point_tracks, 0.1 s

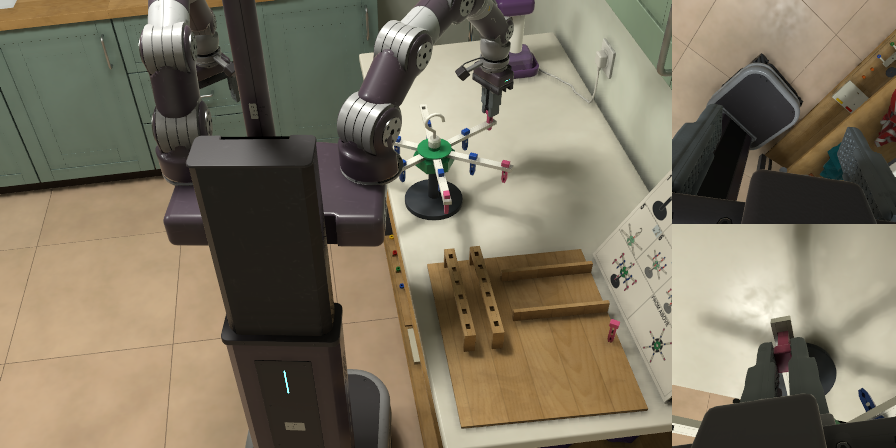R 389 -289 1967, 7 74 67, 55 53 -64, 13. L -298 -302 1960, 7 73 68, 81 -44 38, 94. Base. Camera 1363, -7 -73 -68
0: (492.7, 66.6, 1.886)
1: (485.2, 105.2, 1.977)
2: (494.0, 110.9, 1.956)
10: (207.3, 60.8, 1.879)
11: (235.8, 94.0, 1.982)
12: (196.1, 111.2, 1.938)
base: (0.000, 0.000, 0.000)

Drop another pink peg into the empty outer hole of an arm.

0: (492.1, 73.2, 1.898)
1: (486.5, 112.3, 1.985)
2: (491.8, 115.8, 1.973)
10: (207.4, 60.8, 1.879)
11: (235.8, 94.0, 1.982)
12: (196.2, 111.2, 1.938)
